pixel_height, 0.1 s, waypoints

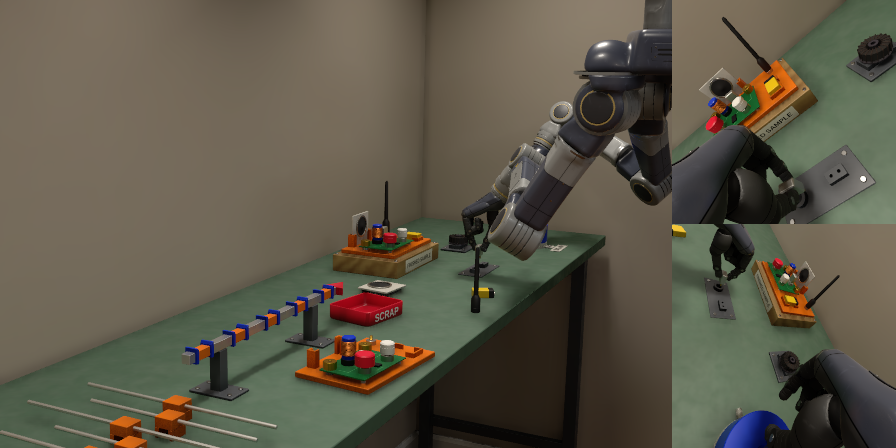R 501 396 2442, 0 100 0, -95 0 -30, 17, tips 15 25 124, 15 70 126, 6 43 74, -10 40 66, -21 39 59. L 342 469 2170, 0 100 0, 88 0 -48, 0, tips 15 -37 124, 17 -58 125, 6 -45 63, -10 -43 55, -22 -42 50. Base. Camera 533, 0 19 98, 100 -1 0

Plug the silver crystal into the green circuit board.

R524196138500501500499t500500500i500501500m500500500r500500499l500500500 L469251064500500500501t502485494i502516494m500500500r500501500l500500500 B500499500
